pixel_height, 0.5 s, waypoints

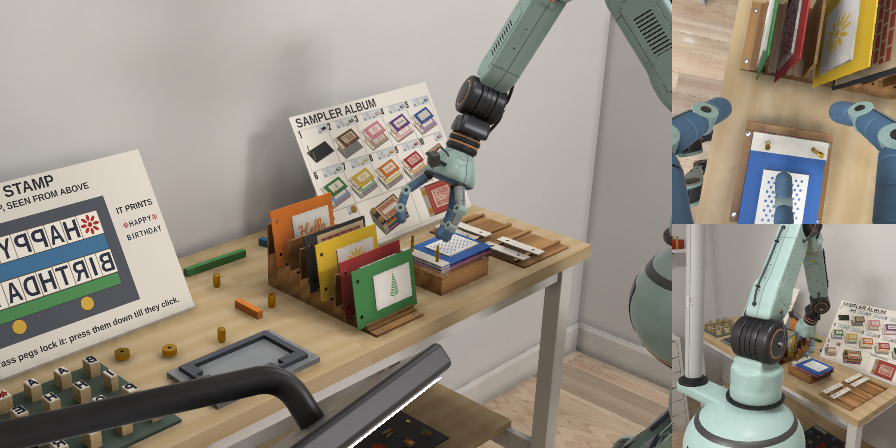R 175 699 1705, -37 87 -32, -44 13 89, 93, tips 0 -59 146, 45 26 146, -46 26 146. Base. Camera 821, 0 38 93, 100 -1 0

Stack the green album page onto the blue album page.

R421231126474487533460t500519500i481489500m520489500 B500500500
